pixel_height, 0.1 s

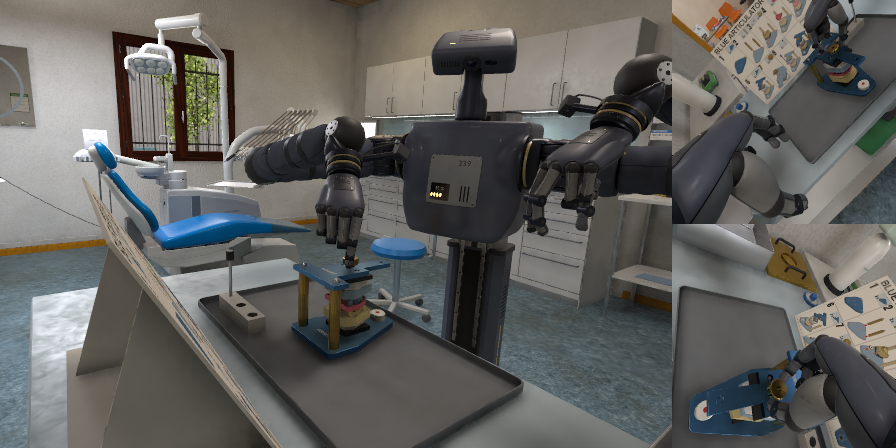R 28 187 655, 0 100 -1, -3 -1 -100, 13, tips 16 27 124, 15 66 125, 6 45 70, -10 42 61, -22 41 56. L 319 103 567, 0 100 0, 93 0 36, 68, tips 15 -5 125, 24 -88 125, 6 -88 126, -10 -40 66, -22 -39 59. Camera 330, 1 20 98, 100 -3 0

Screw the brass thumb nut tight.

R349255144500500500503t493498500i506502500m500500499r500500500l500500499 L560222227500500500501t500500500i500500500m500499500r500500500l500500499
